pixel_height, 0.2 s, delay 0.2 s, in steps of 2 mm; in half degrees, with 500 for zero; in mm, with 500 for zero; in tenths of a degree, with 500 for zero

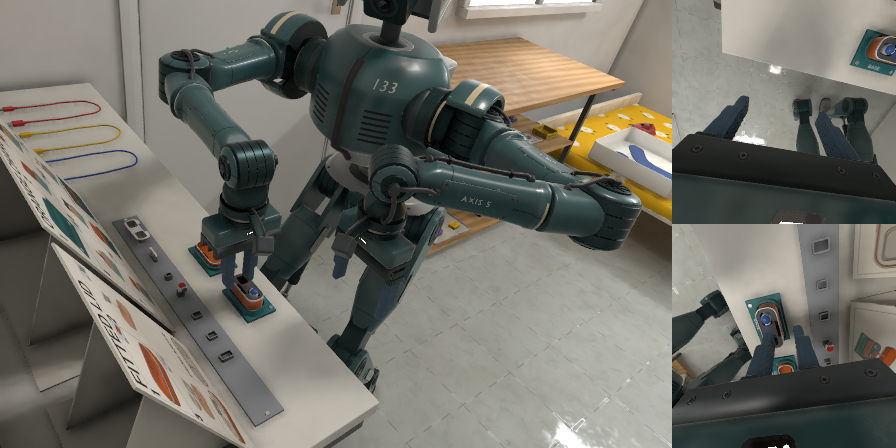R -57 576 620, 0 100 2, -77 1 -64, 26. L 132 538 581, 0 100 0, -63 0 77, 88. Base. Camera 1429, 10 58 81, 98 -17 0

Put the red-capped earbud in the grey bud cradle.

R185268424498500499502 L359289446
